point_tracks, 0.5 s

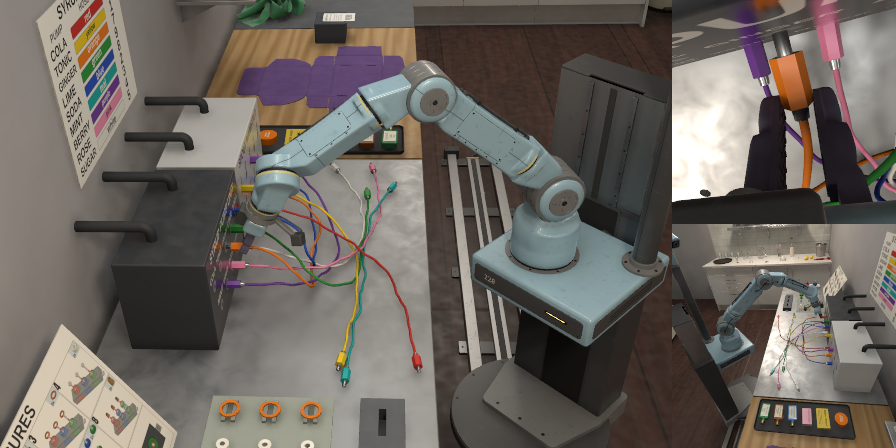R -187 47 1640, -39 72 58, 10 -59 80, 16. Base. Camera 1128, -3 -81 -58
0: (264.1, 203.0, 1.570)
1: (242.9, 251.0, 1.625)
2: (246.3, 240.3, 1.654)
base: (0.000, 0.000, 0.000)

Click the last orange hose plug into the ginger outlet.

0: (253.6, 203.0, 1.572)
1: (233.5, 248.5, 1.633)
2: (235.4, 242.6, 1.649)
